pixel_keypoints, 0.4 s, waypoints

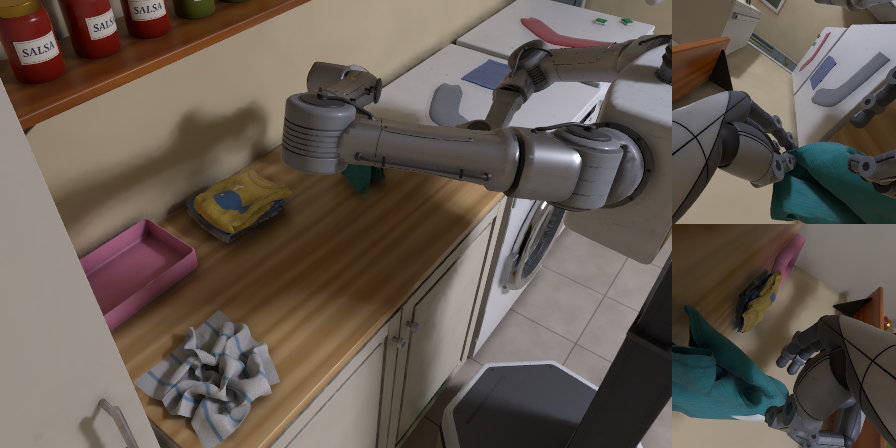R 104 -207 1352, -61 -41 68, -78 42 -46, 50, tips 13 18 134, 25 84 135, 7 84 135, -11 84 131. L 45 -283 1363, -7 35 93, -56 76 -33, 0, tips 19 -50 132, 28 -63 136, 5 -61 136, -12 -55 132. Base. Camera 915, 0 -75 -67

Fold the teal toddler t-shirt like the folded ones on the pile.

R586398489563366493539382491t499497500i500502500m500502500r500503500 L523277500516326500520317500t503471484i494523489m500513494r500500500 B500500500
